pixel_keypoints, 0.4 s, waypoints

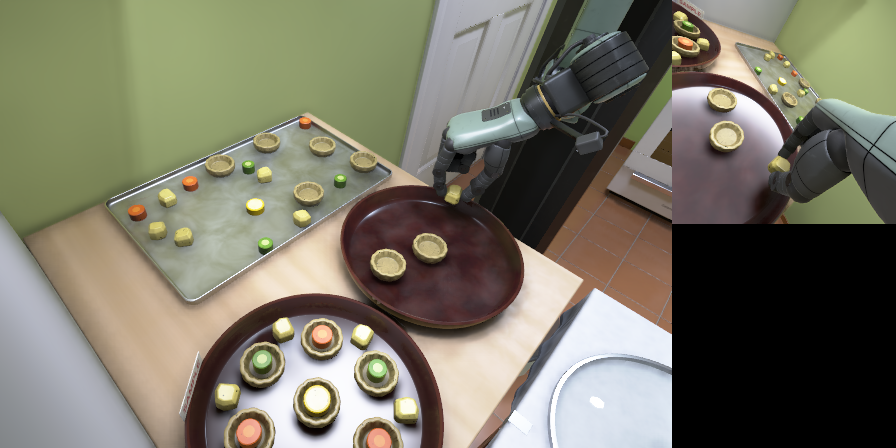R 200 -58 683, -12 70 71, -97 -24 7, 10, tips 20 35 149, 21 76 150, 8 53 80, -14 50 72. Base. Camera 511, 7 -70 -71

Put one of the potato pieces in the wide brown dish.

R647367523628457522616452522t501506499i501494499m500500500r500500500 B500500500
